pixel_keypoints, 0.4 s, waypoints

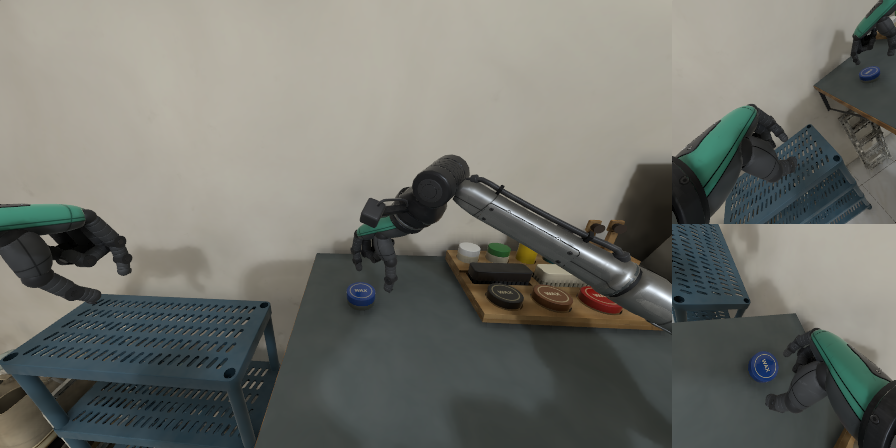R 69 94 470, 3 92 40, -57 -31 76, 43, tips 15 7 125, 15 86 126, 7 43 74, -10 40 66, -22 39 59. L -289 69 314, 20 79 58, -25 61 -75, 14, tips 15 -26 124, 15 -68 125, 6 -43 74, -10 -40 66, -21 -39 60. Base. Head 6 10. Camera 342, -2 -92 -40

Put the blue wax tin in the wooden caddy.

R525497519535595519514571517t500500500i500500500m500500500l501500499 L182460500t500500500i500499500m500500500r500500500l500500500 B500500500
